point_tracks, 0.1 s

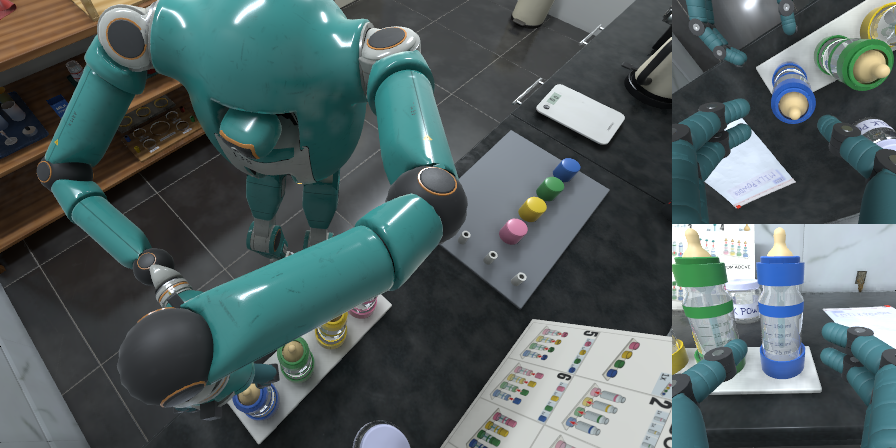R -190 238 610, 69 66 -30, -72 56 -41, 61, tips 0 -39 145, 12 39 146, -12 39 146. L -140 224 482, -4 51 86, 98 -16 14, 55, tips 0 37 145, 12 -36 146, -12 -35 146. Base. Camera 1536, 3 -51 -86
0: (186.3, 309.2, 0.646)
1: (244.4, 343.7, 0.626)
2: (204.7, 377.4, 0.593)
3: (0.000, -0.039, 0.145)
4: (0.012, 0.039, 0.146)
5: (-0.012, 0.039, 0.146)
10: (208.6, 374.2, 0.379)
11: (260.1, 380.5, 0.487)
12: (204.2, 393.0, 0.476)
13: (0.000, 0.037, 0.145)
14: (0.012, -0.036, 0.146)
15: (-0.012, -0.035, 0.146)
base: (0.000, 0.000, 0.000)

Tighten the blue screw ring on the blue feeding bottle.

0: (192.6, 316.0, 0.637)
1: (251.5, 351.7, 0.618)
2: (211.9, 386.2, 0.588)
10: (209.0, 374.4, 0.378)
11: (260.0, 380.5, 0.487)
12: (203.6, 393.7, 0.475)
15: (-0.012, -0.036, 0.146)
